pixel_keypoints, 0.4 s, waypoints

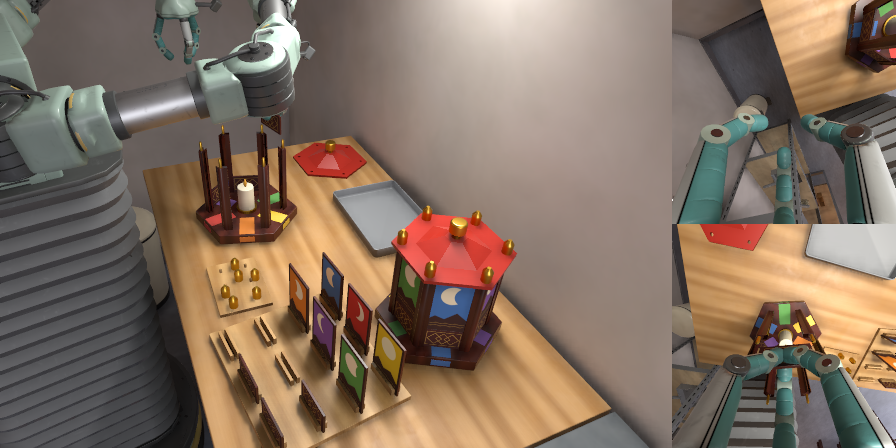R -137 -236 1096, -7 82 57, 10 58 -81, 0, tips 0 -7 146, 6 1 145, -8 6 146. L -368 -408 1245, -4 80 60, 55 52 -66, 43, tips 0 30 147, 25 -15 147, -25 -15 147. Base. Camera 713, 4 -80 -60

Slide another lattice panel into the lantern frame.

R435254505436334507436341503t500514492i483492488m519488487 L340167499353253498342239501i500500500m500500500 B500500500
